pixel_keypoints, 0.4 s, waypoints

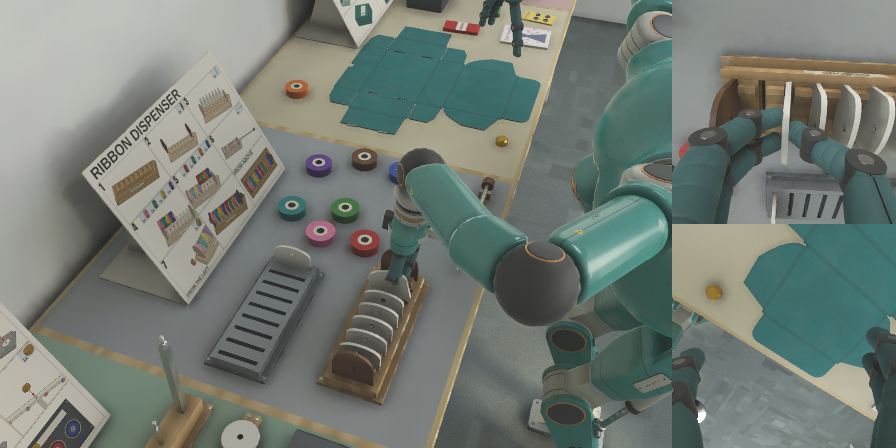R 372 -426 1572, 1 73 68, -29 -65 70, 126, tips 0 -75 146, 12 74 147, -12 74 147. L 106 85 1198, -8 69 72, -37 65 -66, 0, tips 0 10 145, 12 -7 146, -12 -7 146. Base. Camera 1750, -1 -73 -68

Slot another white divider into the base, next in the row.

R672143500m500500500 L580511498559583501563571501t500485492i500510496m500509496
